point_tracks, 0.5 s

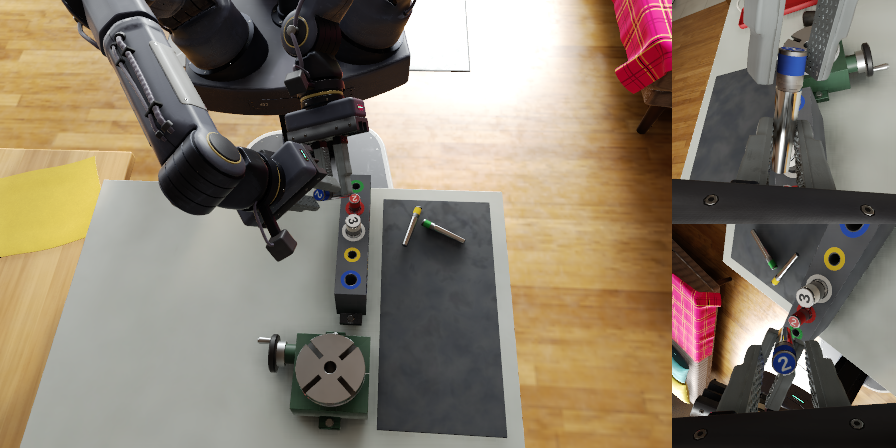R -21 -41 766, 52 5 85, -70 59 39, 32. L 2 -52 815, 17 98 3, -89 14 44, 16. Camera 874, -5 -48 -88
0: (264.4, 182.9, 0.664)
1: (332.8, 181.1, 0.756)
2: (306.8, 204.3, 0.776)
10: (322.5, 106.0, 0.811)
11: (325.9, 189.7, 0.823)
12: (347.7, 185.6, 0.807)

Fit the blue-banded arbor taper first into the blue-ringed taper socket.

0: (264.1, 183.0, 0.665)
1: (324.4, 188.3, 0.763)
2: (314.3, 197.3, 0.771)
10: (322.4, 105.9, 0.811)
11: (330.4, 188.7, 0.819)
12: (342.8, 186.3, 0.810)
